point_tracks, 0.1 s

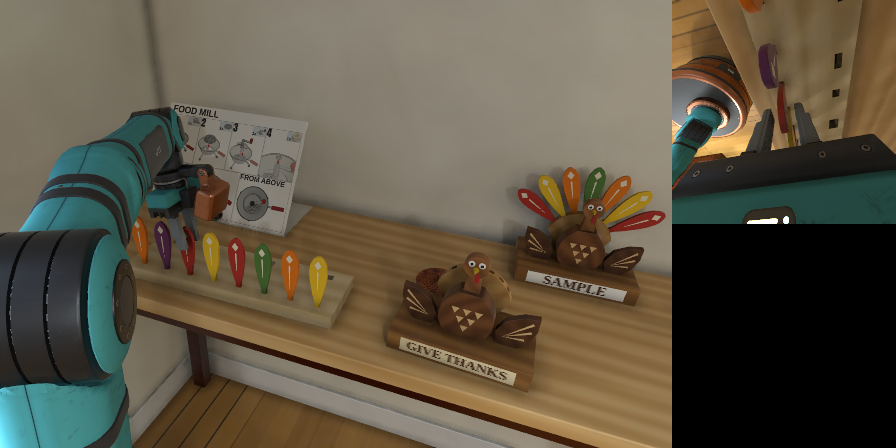R -303 32 949, 12 90 42, 32 -44 84, 30. Camera 606, 4 -88 -48
0: (171.0, 183.7, 0.898)
1: (179.5, 244.2, 0.928)
2: (193.8, 232.9, 0.970)

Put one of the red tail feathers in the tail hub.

0: (171.1, 184.6, 0.899)
1: (179.5, 245.0, 0.929)
2: (193.8, 233.7, 0.971)
